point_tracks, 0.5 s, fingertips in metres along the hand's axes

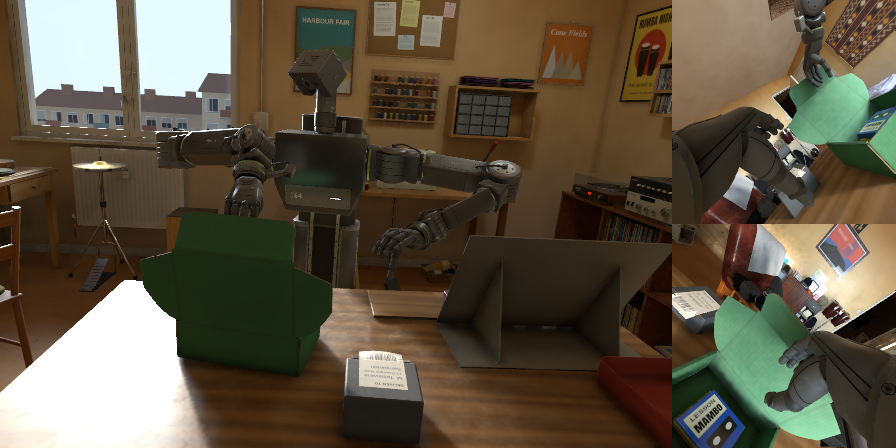R -162 27 863, -7 99 11, 6 12 -99, 43, tips 13 12 104, 18 66 106, 3 70 105, -10 67 102, -23 69 92. L 103 85 982, -49 77 -41, 36 61 71, 81, tips 13 11 103, 17 -89 104, 3 -90 105, -11 -90 102, -24 -88 86. Base. Camera 494, 6 -97 -25
0: (252.2, 173.3, 0.849)
1: (251.2, 234.7, 0.894)
2: (247.0, 239.6, 0.832)
3 thumb: (0.013, 0.012, 0.104)
4 index: (0.018, 0.066, 0.106)
5 middle: (0.003, 0.070, 0.105)
6 ring: (-0.010, 0.067, 0.102)
7 little: (-0.023, 0.069, 0.092)
10: (406.6, 219.6, 1.032)
11: (389.6, 274.7, 1.018)
12: (376.1, 249.0, 0.947)
13 thumb: (0.013, 0.011, 0.103)
14 index: (0.017, -0.089, 0.104)
15 middle: (0.003, -0.090, 0.105)
16 ring: (-0.011, -0.090, 0.102)
17 little: (-0.024, -0.088, 0.086)
base: (0.000, 0.000, 0.000)

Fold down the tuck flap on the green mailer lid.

0: (250.6, 143.5, 0.823)
1: (250.2, 208.0, 0.875)
2: (244.7, 211.6, 0.799)
3 thumb: (0.013, 0.006, 0.104)
4 index: (0.018, 0.072, 0.106)
5 middle: (0.003, 0.078, 0.104)
6 ring: (-0.010, 0.073, 0.102)
7 little: (-0.023, 0.075, 0.092)
10: (406.5, 219.7, 1.033)
11: (389.5, 274.8, 1.018)
12: (376.0, 249.2, 0.947)
13 thumb: (0.013, 0.010, 0.103)
17 little: (-0.024, -0.087, 0.086)
